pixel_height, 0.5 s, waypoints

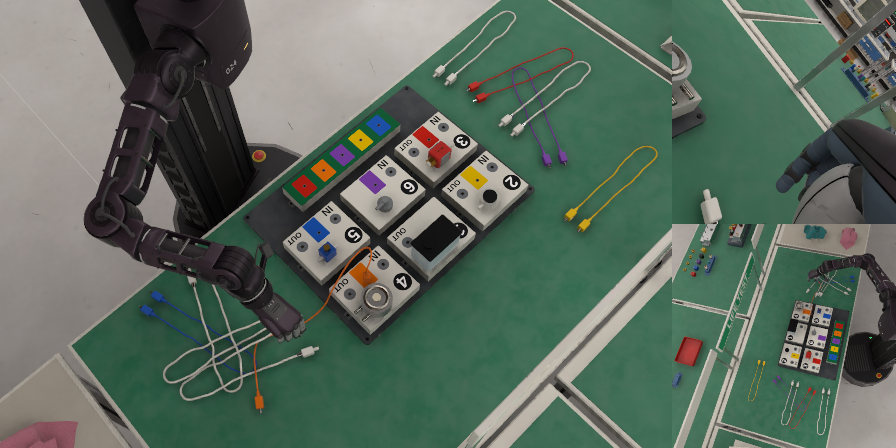R -165 1342 434, -2 100 -5, 81 -1 -58, 16, tips 12 19 104, 12 59 105, 5 37 62, -8 33 55, -18 33 50. Base. Camera 1486, -5 90 44, 100 5 0

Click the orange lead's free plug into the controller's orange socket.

R261363136459449518499t500500500i500500500m500500500r500500499l500500500 B500500500
